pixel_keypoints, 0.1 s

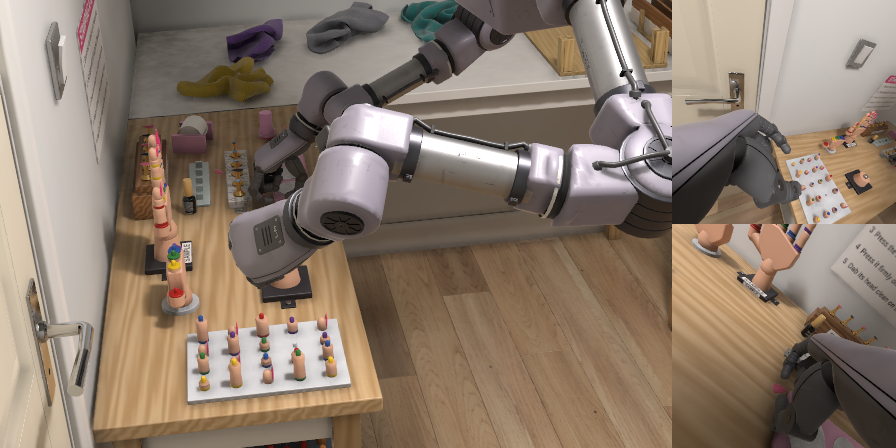R -106 -40 2081, 5 88 48, -98 12 -13, 11, tips 16 28 108, 22 65 110, 5 43 75, -11 40 66, -27 37 60. L -71 27 1308, 11 26 96, 98 -20 -6, 24, tips 15 -20 125, 23 -73 125, 5 -43 74, -11 -40 66, -27 -38 59. Base. Camera 949, -5 -88 -47

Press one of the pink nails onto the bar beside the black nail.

R438387502448472502435475502t500502500i500498500m500500500r500500500l500500500 L420493500454529500422538500t500500500i500500500m500500499r500500500l500500500 B500500500
